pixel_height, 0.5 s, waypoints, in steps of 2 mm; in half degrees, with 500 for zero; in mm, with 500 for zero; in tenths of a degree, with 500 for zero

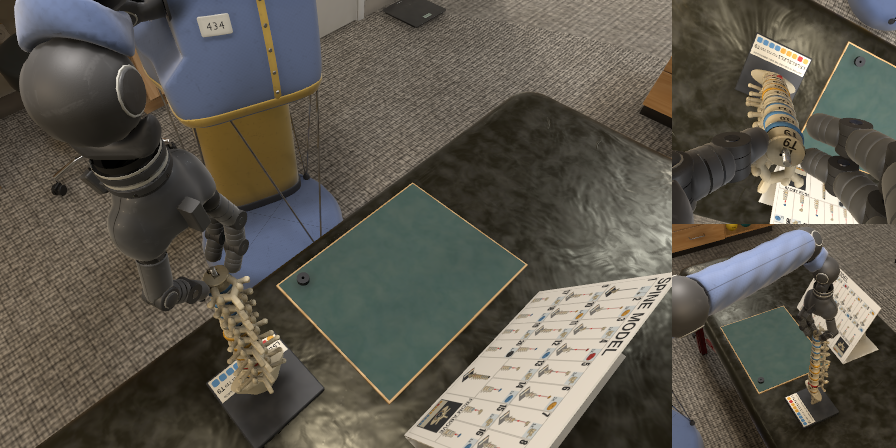R -162 460 285, 8 100 5, 45 -8 89, 25, tips 0 -23 176, 15 26 178, -15 24 180. Base. Camera 1551, -2 79 61, 100 3 0

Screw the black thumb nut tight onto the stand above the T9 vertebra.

R207271545500500500516t500489499i500506500m500506499 B500500500
